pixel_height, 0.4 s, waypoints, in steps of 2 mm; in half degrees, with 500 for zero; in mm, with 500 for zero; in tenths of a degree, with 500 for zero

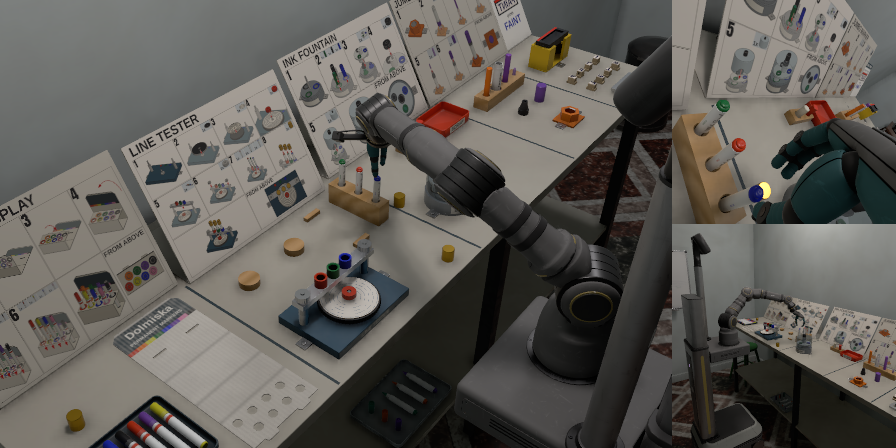R 81 938 1380, 0 100 0, 21 0 98, 32, tips 13 17 104, 20 62 105, 5 62 105. Base. Camera 1920, 0 62 78, 100 1 0

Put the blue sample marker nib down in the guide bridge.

R376179473500500500492t500504500i500496500m500497500
